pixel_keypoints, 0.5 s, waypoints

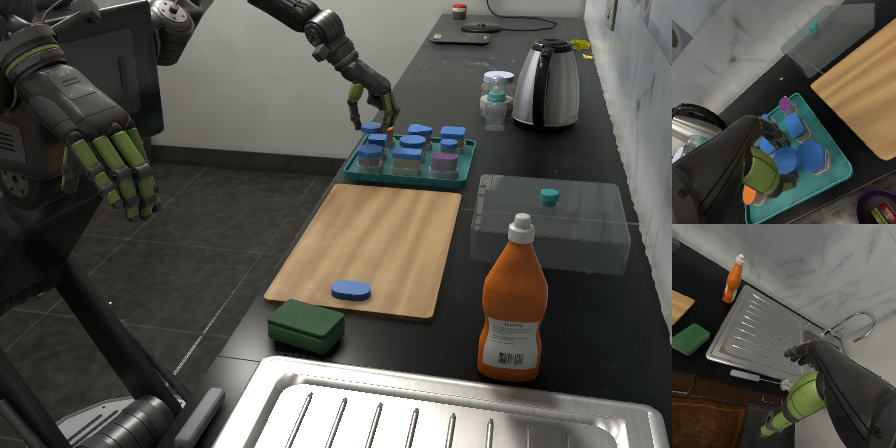R -242 -33 801, 1 90 43, 87 21 -46, 96, tips 15 -12 123, 21 106 124, 4 106 125, -13 107 122, -28 104 102. L 75 -212 1609, 1 90 43, -97 -10 22, 38, tips 15 -20 124, 23 -72 125, 6 -75 125, -10 -43 56, -22 -42 51. Base. Camera 602, -1 -90 -43

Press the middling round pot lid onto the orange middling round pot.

R256287500235438500314468500t500500500 L544251559535329556553331559t503469491i499513497m500516495r500500500l501501501 B500500500
